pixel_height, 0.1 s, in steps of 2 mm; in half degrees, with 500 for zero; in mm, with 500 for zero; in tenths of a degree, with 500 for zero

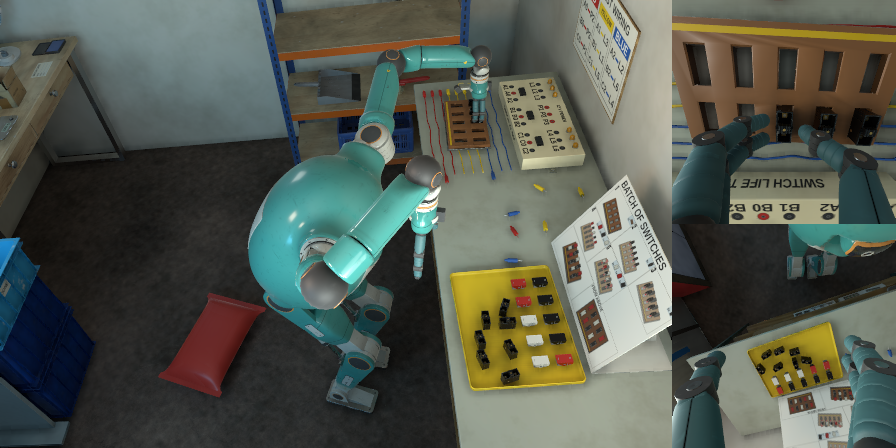R 81 1035 845, 0 100 0, 29 0 96, 126, tips 0 -75 146, 12 74 147, -12 74 147. L 353 1314 1666, 2 100 0, 7 0 100, 31, tips 0 25 146, 12 -24 146, -12 -23 146. Base. Camera 2188, -9 74 67, 99 12 0

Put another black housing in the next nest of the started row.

R423246577 L477110450500503500501t500500500i500500500m500500500 B500500500
